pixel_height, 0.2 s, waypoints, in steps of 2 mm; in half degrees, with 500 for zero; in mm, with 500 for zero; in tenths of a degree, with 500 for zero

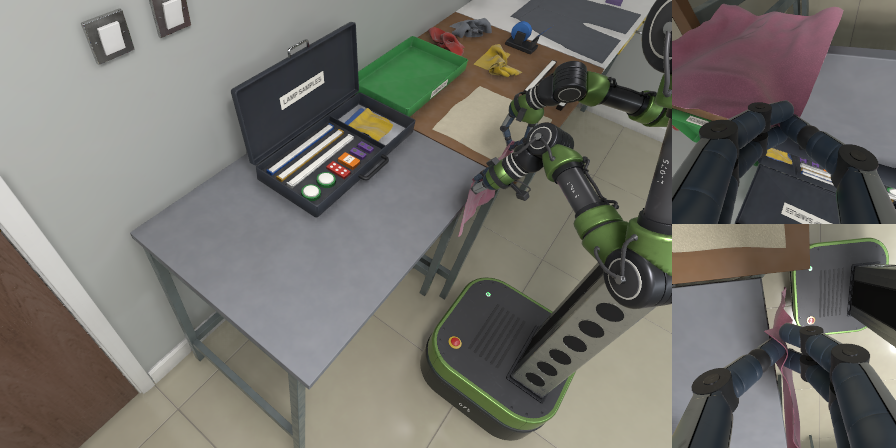R 553 803 985, 3 100 -3, 77 -4 -63, 0, tips 0 -7 147, 12 5 149, -12 3 147. L 424 805 821, -8 82 56, -74 33 -59, 0, tips 0 6 145, 12 -1 146, -12 -3 147. Base. Camera 1761, 4 77 63, 100 -5 0

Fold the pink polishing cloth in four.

R500139475500500500500t500515493i500486493m500490495 L467177475500500500500t500489495i500507496m500510495 B500500500
